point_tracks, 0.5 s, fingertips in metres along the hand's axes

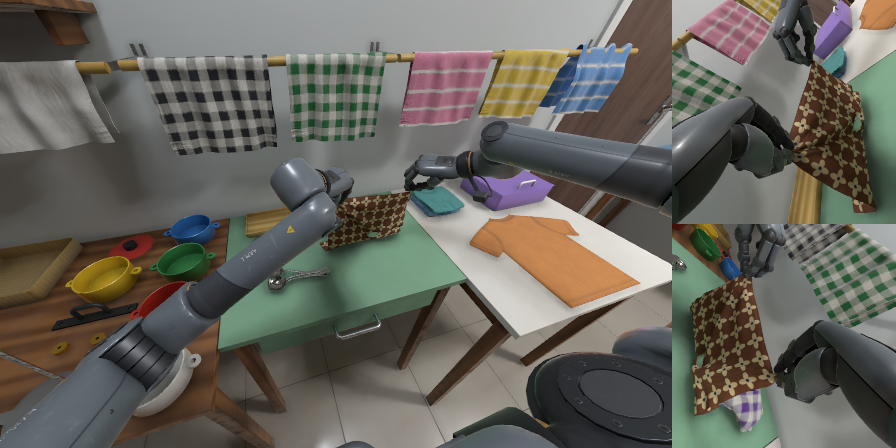R 222 -105 657, -22 38 90, -87 -49 -1, 0, tips 17 46 120, 24 57 124, 6 50 122, -14 43 56. L 1 -60 594, -7 35 93, -64 70 -31, 0, tips 17 -44 122, 24 -57 124, 6 -55 123, -14 -43 57. Base. Head -17 40. Camera 1319, 0 -77 -64
0: (437.8, 160.5, 0.549)
1: (414.9, 188.2, 0.657)
2: (408.8, 184.8, 0.657)
3 thumb: (0.017, 0.046, 0.120)
4 index: (0.024, 0.057, 0.124)
5 middle: (0.006, 0.050, 0.122)
6 ring: (-0.014, 0.043, 0.056)
10: (339.3, 174.9, 0.483)
11: (332.8, 202.8, 0.591)
12: (337.7, 197.7, 0.598)
13 thumb: (0.017, -0.044, 0.122)
14 index: (0.024, -0.057, 0.124)
15 middle: (0.006, -0.055, 0.123)
16 ring: (-0.014, -0.043, 0.057)
base: (0.000, 0.000, 0.000)
head: (-0.302, 0.699)

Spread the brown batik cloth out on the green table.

0: (439.2, 174.5, 0.553)
1: (418.4, 204.0, 0.655)
2: (412.1, 200.8, 0.656)
3 thumb: (0.020, 0.062, 0.113)
4 index: (0.023, 0.044, 0.119)
5 middle: (0.006, 0.045, 0.119)
6 ring: (-0.013, 0.043, 0.057)
10: (342.0, 190.9, 0.486)
11: (336.3, 220.4, 0.589)
12: (341.1, 215.3, 0.597)
13 thumb: (0.020, -0.064, 0.113)
14 index: (0.023, -0.044, 0.119)
15 middle: (0.006, -0.045, 0.118)
16 ring: (-0.013, -0.042, 0.057)
